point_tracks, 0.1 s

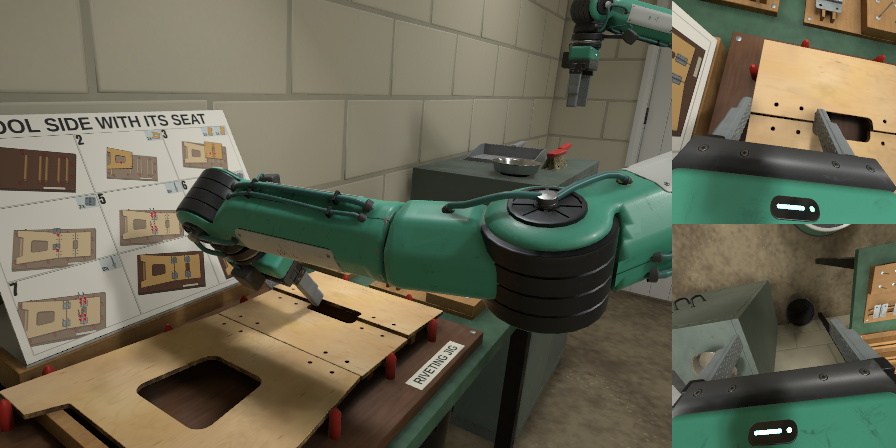R 579 -294 1169, -3 96 27, -59 20 -78, 110. L -66 98 739, 38 57 73, 80 19 -57, 79. Base. Camera 338, 4 -96 -27
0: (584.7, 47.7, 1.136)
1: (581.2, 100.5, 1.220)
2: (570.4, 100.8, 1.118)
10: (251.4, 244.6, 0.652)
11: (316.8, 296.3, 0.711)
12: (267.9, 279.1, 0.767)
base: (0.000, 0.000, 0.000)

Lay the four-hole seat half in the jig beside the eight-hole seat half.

0: (584.8, 47.7, 1.136)
1: (581.3, 100.5, 1.220)
2: (570.5, 100.8, 1.118)
10: (251.5, 244.4, 0.652)
11: (314.2, 295.1, 0.714)
12: (270.2, 279.8, 0.764)
